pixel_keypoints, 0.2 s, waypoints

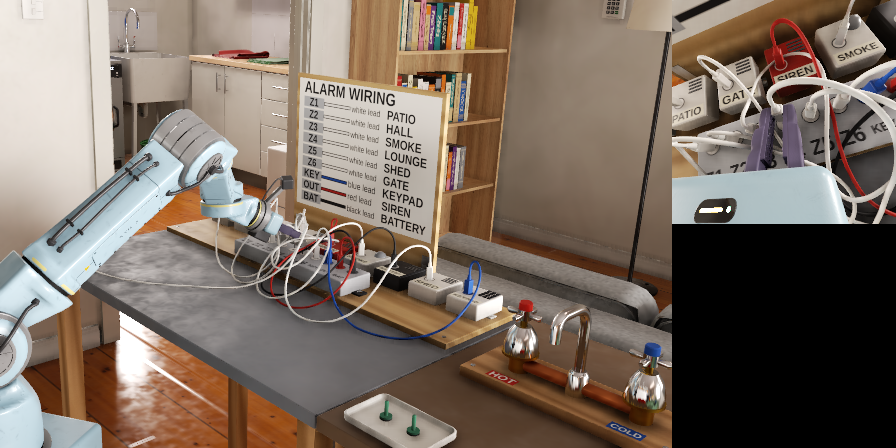R -92 20 1649, 70 37 61, 56 25 -79, 11. Base. Camera 1344, 4 -96 -28

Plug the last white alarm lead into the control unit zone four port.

R408481500448511497453514503 B500500500
